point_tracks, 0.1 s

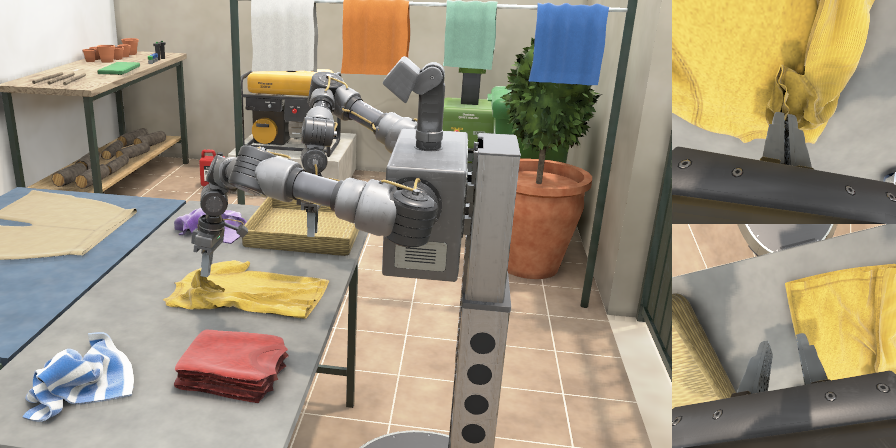R -68 19 2064, -3 96 28, -17 27 -95, 30. L -354 129 1954, -17 93 34, -17 31 -94, 3. Base. Camera 923, 1 -93 -37
0: (312.3, 189.0, 2.030)
1: (313.2, 227.2, 2.087)
2: (309.6, 232.1, 2.040)
10: (209.6, 229.6, 1.913)
11: (203.4, 271.9, 1.943)
12: (206.2, 268.8, 1.965)
base: (0.000, 0.000, 0.000)

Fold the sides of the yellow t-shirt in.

0: (312.3, 188.9, 2.030)
1: (313.2, 227.2, 2.088)
2: (309.7, 232.1, 2.040)
10: (210.2, 229.3, 1.929)
11: (202.5, 270.9, 1.959)
12: (205.0, 268.3, 1.978)
